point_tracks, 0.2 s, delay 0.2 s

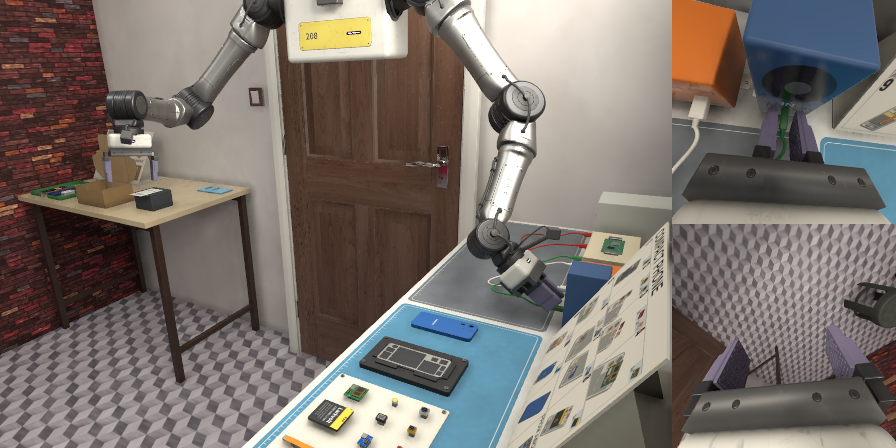R -511 -119 1205, 0 99 15, -86 8 -50, 94. L 437 153 974, 68 70 -22, -55 28 -79, 18. Base. Camera 523, -5 -95 -32
0: (127.7, 126.6, 1.187)
1: (154.9, 174.8, 1.233)
2: (105.9, 176.1, 1.177)
10: (505.8, 256.4, 1.001)
11: (549.1, 302.5, 0.959)
12: (552.7, 294.9, 0.989)
base: (0.000, 0.000, 0.000)

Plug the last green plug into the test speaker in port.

0: (127.7, 126.6, 1.187)
1: (154.9, 174.8, 1.233)
2: (106.0, 176.1, 1.177)
10: (504.7, 250.8, 0.999)
11: (546.6, 299.6, 0.946)
12: (552.9, 286.8, 0.997)
